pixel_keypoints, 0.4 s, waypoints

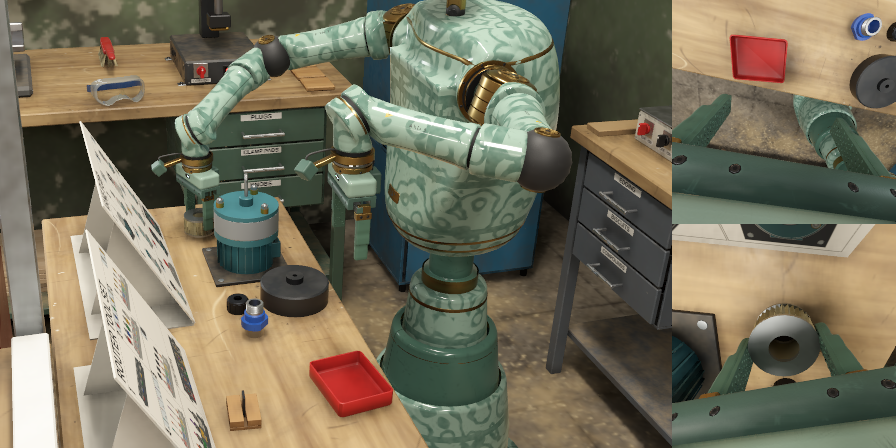R -301 -13 2111, -3 90 44, -60 -37 71, 67. L 22 19 1570, -3 90 44, -29 -43 85, 110. Base. Camera 979, 4 -89 -45

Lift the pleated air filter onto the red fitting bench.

R362421502373506503356486500 L515415500 B500500500
